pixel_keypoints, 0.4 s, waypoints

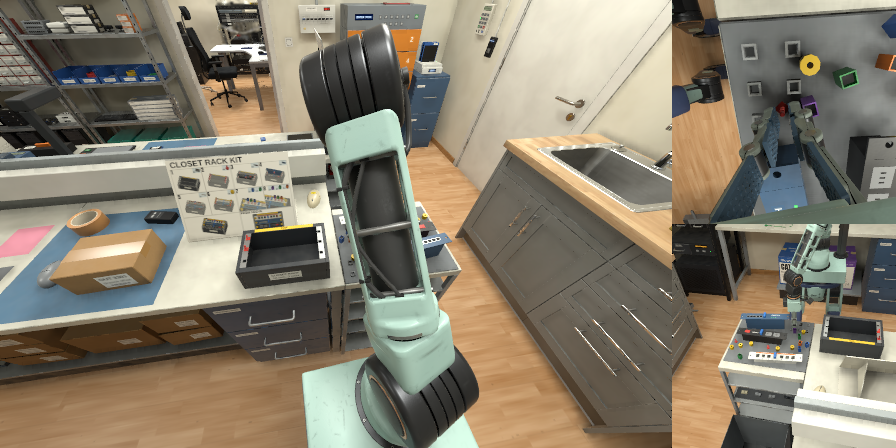R 122 119 765, 0 69 73, -34 -68 65, 15. Base. Camera 676, 0 -69 -72

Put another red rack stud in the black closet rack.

R539518503536555509533548497 B500500500
